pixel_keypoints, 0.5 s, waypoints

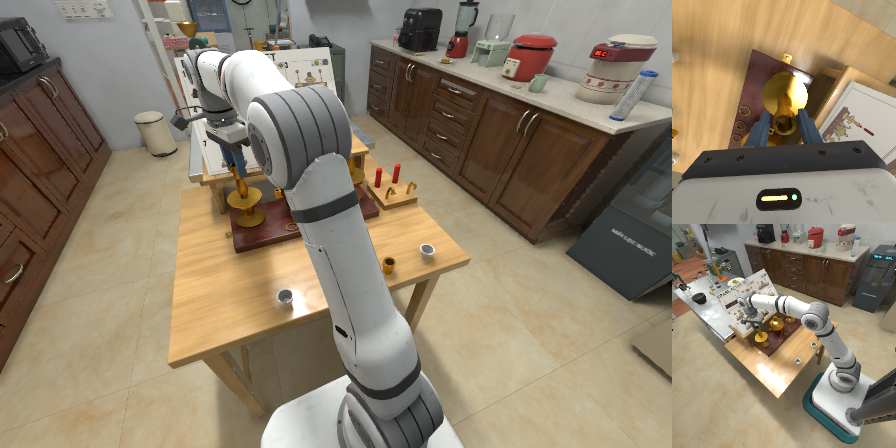R -254 -141 669, 0 73 68, -75 -45 49, 39. Base. Head -23 43. Camera 550, 0 -73 -68

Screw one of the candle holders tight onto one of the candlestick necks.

R387347500412414533388420467 B500500500
